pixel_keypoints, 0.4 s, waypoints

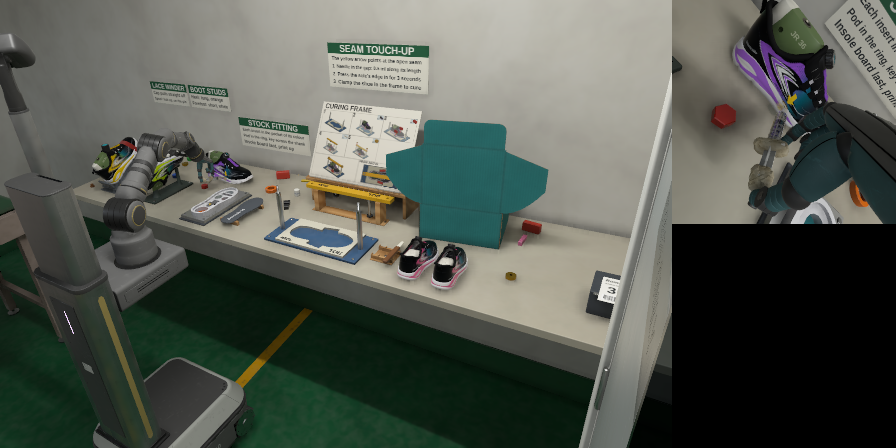R -555 -201 2186, 2 91 42, 51 -37 78, 36, tips 13 4 104, 13 70 105, 6 36 60. Base. Camera 922, -7 -87 -48

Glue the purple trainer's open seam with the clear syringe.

R368389499368432502375427497t501503500i500498500m500500500
